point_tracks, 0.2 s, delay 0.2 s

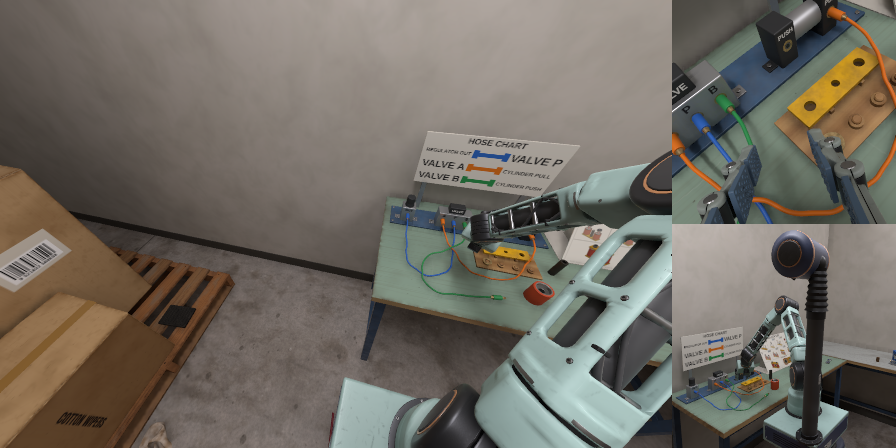R 507 63 794, 48 18 86, 70 50 -50, 50. Base. Head 14 45. Camera 717, 0 -71 -70
0: (480.6, 236.2, 0.691)
1: (468.3, 235.4, 0.811)
2: (488.6, 246.1, 0.776)
base: (0.000, 0.000, 0.000)
head: (0.248, 0.780)

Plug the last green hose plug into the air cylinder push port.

0: (472.7, 252.3, 0.663)
1: (473.9, 254.9, 0.766)
2: (489.8, 271.5, 0.718)
head: (0.246, 0.781)
